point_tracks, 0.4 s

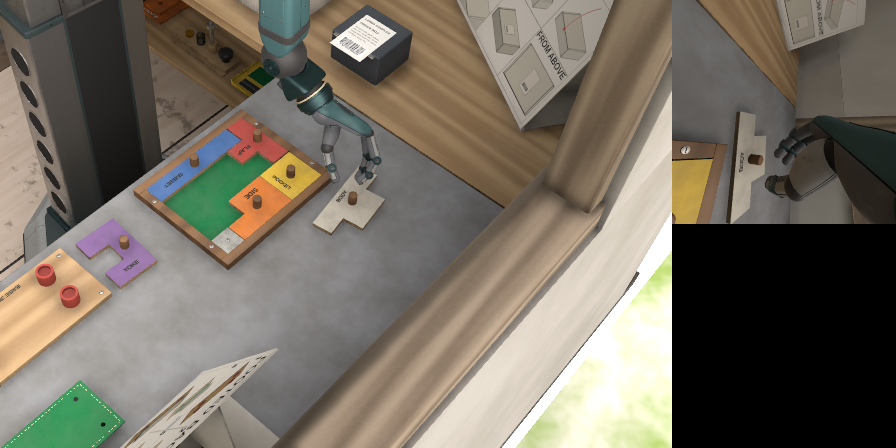R 21 -85 1610, -3 95 31, 99 -1 12, 26, tips 15 26 124, 24 67 125, 6 68 125. Base. Camera 1311, 7 -60 -80
0: (349.1, 105.7, 1.573)
1: (333.7, 174.3, 1.607)
2: (360.2, 174.1, 1.613)
3: (0.015, 0.026, 0.124)
4: (0.024, 0.067, 0.125)
5: (0.006, 0.068, 0.125)
base: (0.000, 0.000, 0.000)

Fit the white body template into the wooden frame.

0: (353.8, 112.2, 1.586)
1: (339.9, 181.0, 1.616)
2: (366.2, 180.2, 1.622)
